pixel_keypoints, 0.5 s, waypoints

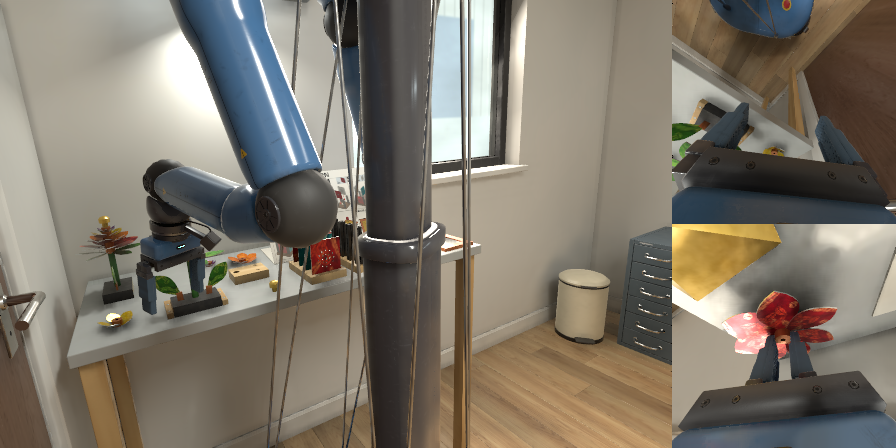R 247 -19 1519, -3 73 68, -98 10 -15, 19. L -310 136 722, -9 94 32, -52 23 -82, 94. Base. Camera 393, -6 -97 -23

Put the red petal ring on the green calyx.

R564400439560439444555439444 L336517499 B500500500
